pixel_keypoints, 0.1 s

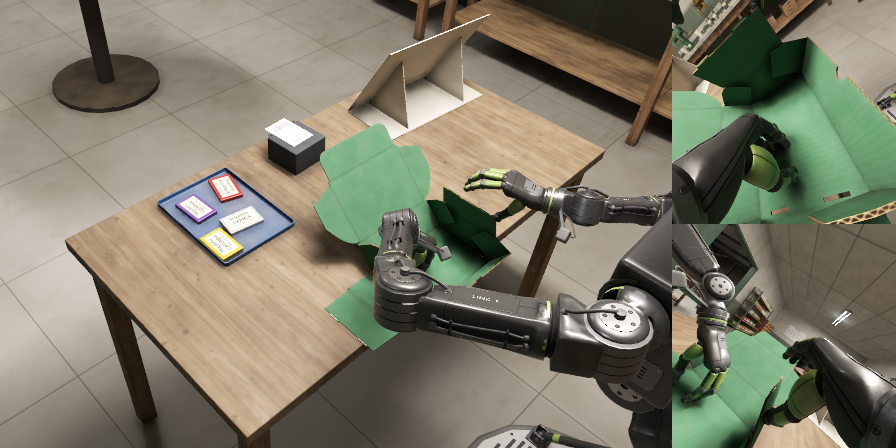R 329 -48 1458, -72 26 65, -59 -73 -35, 84, tips 14 -2 124, 21 97 125, 4 97 125, -12 97 122, -28 98 106. L 188 111 1496, -9 77 64, -61 46 -64, 29, tips 15 -25 125, 21 -69 126, 5 -69 125, -12 -70 121, -28 -72 109. Base. Camera 1921, 5 -72 -69

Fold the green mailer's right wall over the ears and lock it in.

R691443500653490499632443501t503501500i500501501m500499500r500500500l500499500 L589516503572583500585565503t500500500i501494500m500500500r500499500l500499500 B500500500
